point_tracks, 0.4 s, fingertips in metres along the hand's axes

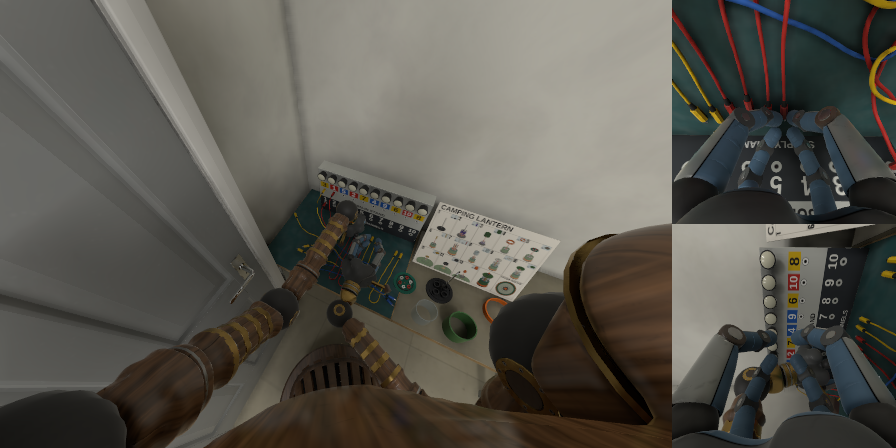R 135 72 845, 44 -73 52, -63 16 76, 35, tips 0 -27 179, 28 0 179, 0 27 179, -27 0 179. L 86 24 1112, 16 26 95, -92 39 4, 19, tips 0 19 179, 16 0 178, 0 -19 179, -19 0 179. Base. Head -10 54. Camera 945, 0 -58 -81
0: (358.6, 268.7, 0.783)
1: (376.4, 241.4, 0.824)
2: (365.5, 242.8, 0.866)
3 thumb: (0.000, -0.027, 0.179)
4 index: (0.028, 0.000, 0.179)
5 middle: (0.000, 0.027, 0.179)
6 ring: (-0.027, 0.000, 0.179)
10: (350.1, 221.4, 0.997)
11: (348.7, 229.5, 1.112)
12: (355.9, 226.4, 1.111)
13 thumb: (0.000, 0.019, 0.179)
14 index: (0.016, 0.000, 0.178)
15 middle: (0.000, -0.019, 0.179)
16 ring: (-0.019, 0.000, 0.179)
base: (0.000, 0.000, 0.000)
head: (-0.183, 0.948)

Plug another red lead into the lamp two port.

0: (358.6, 268.6, 0.783)
1: (376.5, 241.3, 0.825)
2: (365.5, 242.7, 0.866)
3 thumb: (0.000, -0.028, 0.179)
10: (350.1, 221.6, 0.998)
11: (349.8, 229.2, 1.113)
12: (354.8, 227.0, 1.112)
13 thumb: (0.000, 0.014, 0.179)
14 index: (0.013, 0.000, 0.179)
15 middle: (0.000, -0.013, 0.179)
16 ring: (-0.014, 0.000, 0.179)
head: (-0.182, 0.947)
